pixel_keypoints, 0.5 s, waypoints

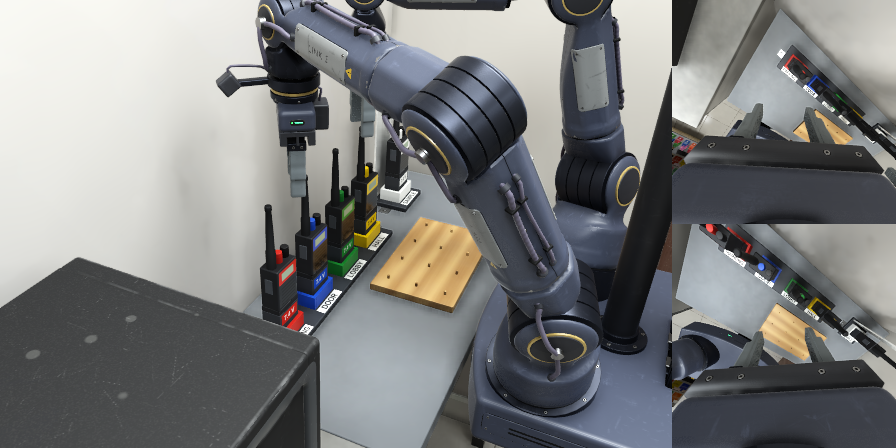R 44 -173 1113, -1 86 52, -23 -51 83, 59. L -57 -67 937, -1 85 52, -12 -52 84, 59. Base. Camera 763, 1 -86 -52

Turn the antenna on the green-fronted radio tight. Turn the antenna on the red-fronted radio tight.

R560250479569370480544343480 L495320475485422477504462475 B501500500
